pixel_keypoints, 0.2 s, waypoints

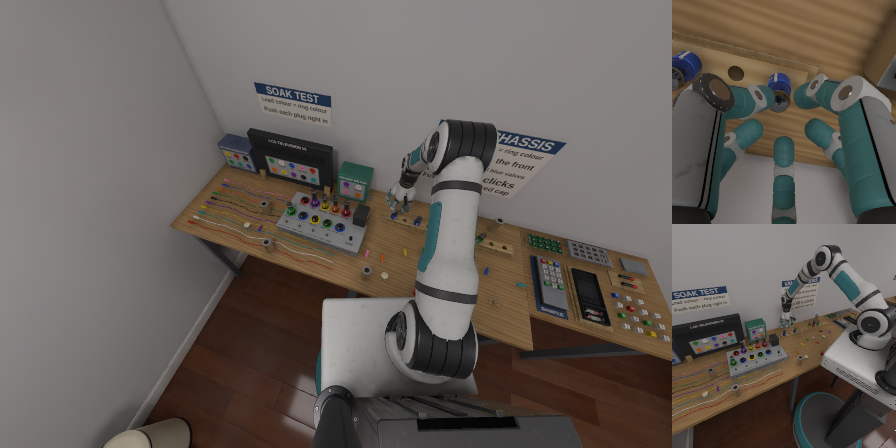R 284 -82 1031, 0 55 84, -51 -72 47, 35, tips 0 -25 146, 25 -8 147, 15 20 146, -15 21 147, -25 -8 147. Base. Camera 952, 0 -55 -84

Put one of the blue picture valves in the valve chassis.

R568449510565481509557469509t500501500i500500500m500500500r501499500l500500500 B500500500
